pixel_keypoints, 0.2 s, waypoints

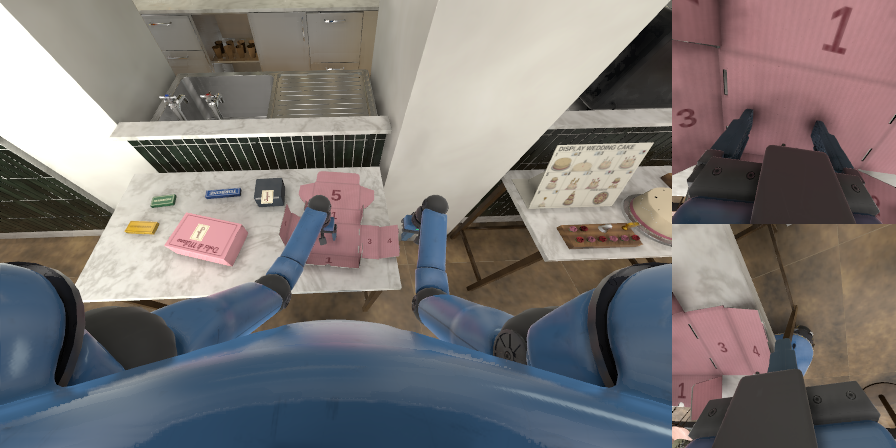R 280 50 913, -17 48 86, 98 16 11, 0. L -55 50 944, 0 49 87, 100 8 -4, 85. Base. Head 0 60. Camera 866, 0 -50 -87

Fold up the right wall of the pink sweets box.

R580499514562518512568519513 L485496508 B500500500 E499500
